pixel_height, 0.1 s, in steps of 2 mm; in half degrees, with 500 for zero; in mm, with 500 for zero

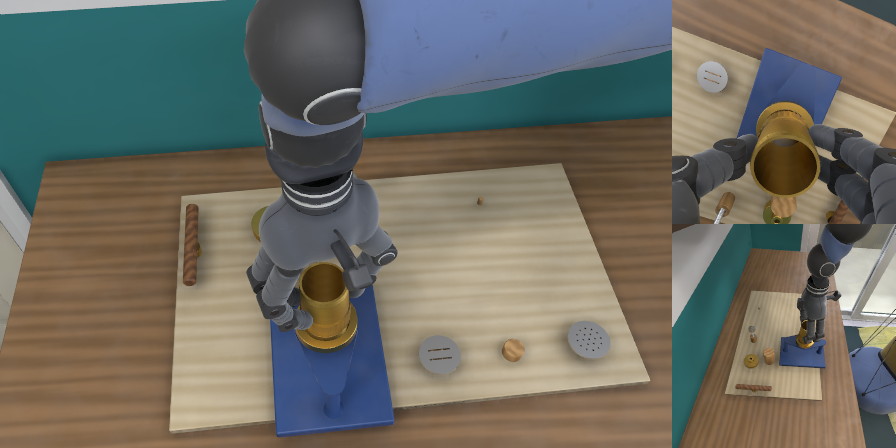R -20 599 345, 1 100 0, -92 1 -38, 42, tips 0 -34 177, 15 32 178, -15 31 177. Camera 1551, -1 81 59, 100 1 0

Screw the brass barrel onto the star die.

R324293476500546500485t500514496i500489498m500490498
